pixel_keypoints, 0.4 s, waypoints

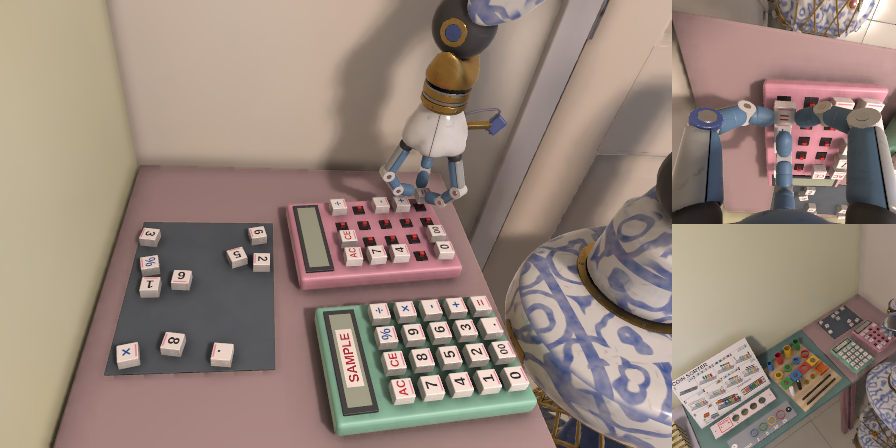R 123 -45 744, -10 74 67, -27 62 -73, 22, tips 0 -20 133, 17 11 133, -14 8 131. Base. Camera 505, 11 -74 -67

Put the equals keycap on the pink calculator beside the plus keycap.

R598360513581455504578471518t500503499i497497498m500500500 B500500500
